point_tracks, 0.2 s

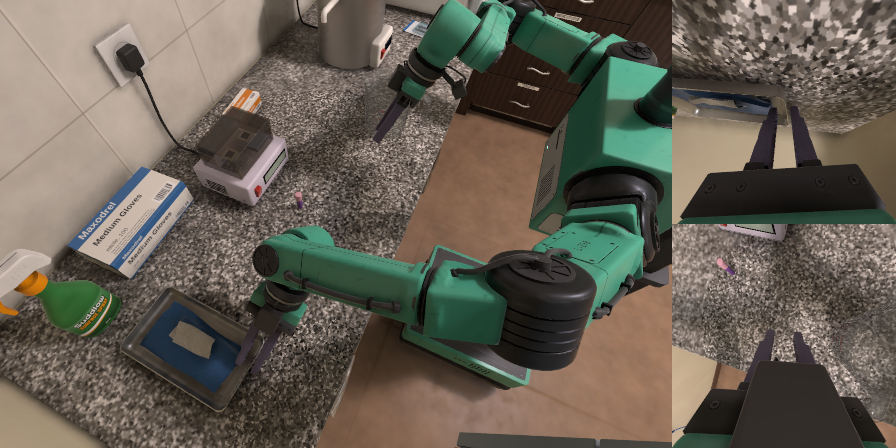R 95 -198 719, -41 53 75, 23 -73 64, 28. L -144 229 562, -44 84 32, 87 48 -6, 18. Camera 1485, 0 -52 -86
0: (411.6, 83.2, 0.629)
1: (377.7, 136.7, 0.703)
2: (380.9, 124.2, 0.734)
10: (276.5, 305.6, 0.523)
11: (258.7, 366.0, 0.561)
12: (239.0, 354.4, 0.563)

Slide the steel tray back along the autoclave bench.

0: (412.1, 82.9, 0.629)
1: (378.1, 136.4, 0.703)
2: (381.2, 124.0, 0.734)
10: (277.2, 305.0, 0.523)
11: (259.0, 365.6, 0.560)
12: (239.2, 353.9, 0.562)
